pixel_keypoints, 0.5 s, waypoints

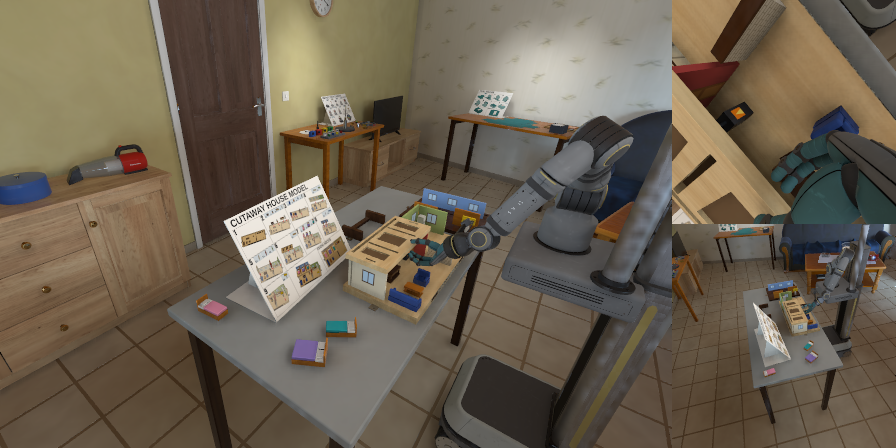R 234 73 1019, -82 -27 50, 1 87 49, 30, tips 13 18 104, 20 61 105, 5 60 105. Base. Camera 637, 2 -89 -46

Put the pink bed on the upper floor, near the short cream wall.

R623558488583526486582551491t500500500i500500500m500500500 B500500500
